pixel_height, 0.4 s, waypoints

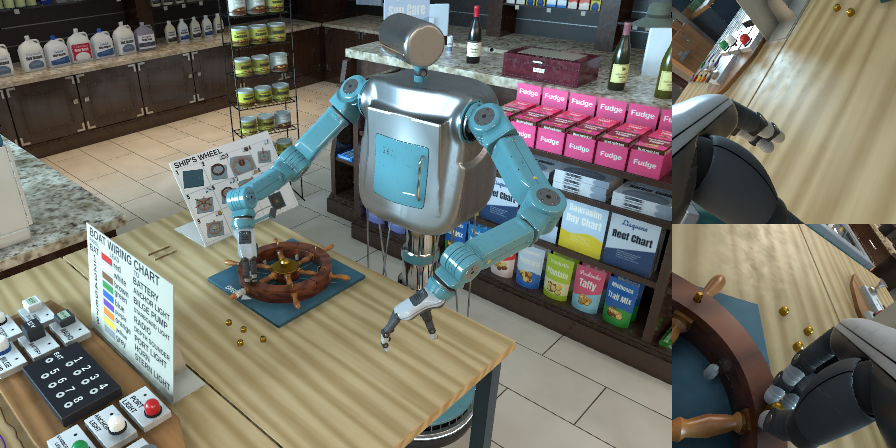R -264 921 1439, 0 100 1, 8 1 -100, 6, tips 15 35 124, 21 56 125, 4 58 126. L 144 871 1082, 0 100 0, 97 0 24, 96, tips 15 11 123, 21 -104 125, 4 -104 125. Base. Camera 991, -1 47 88, 100 3 0

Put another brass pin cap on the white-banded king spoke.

R251275069500500500501t500499500i500500499m500501500 L409338120t500500500i500499500m500500500
